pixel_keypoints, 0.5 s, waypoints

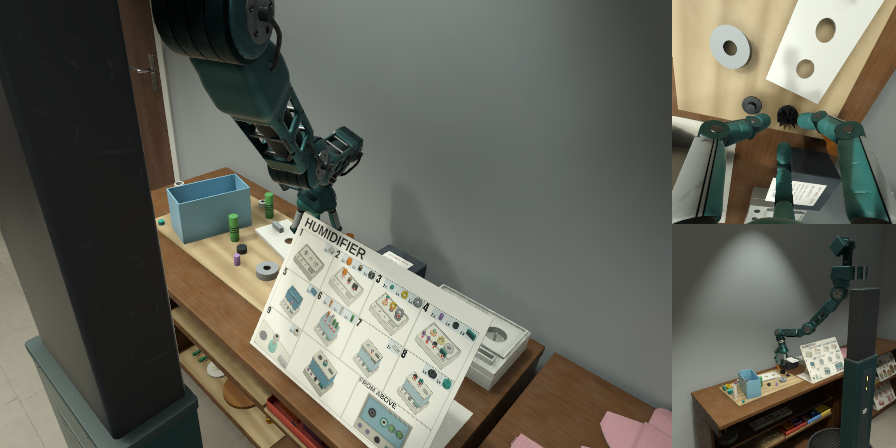R -48 32 1169, -4 82 57, 85 -27 45, 38, tips 0 -27 152, 24 14 153, -24 14 152. Base. Camera 752, 5 -85 -52

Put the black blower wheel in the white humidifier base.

R470454510463527502476506520i500500500m500500500 B500500500
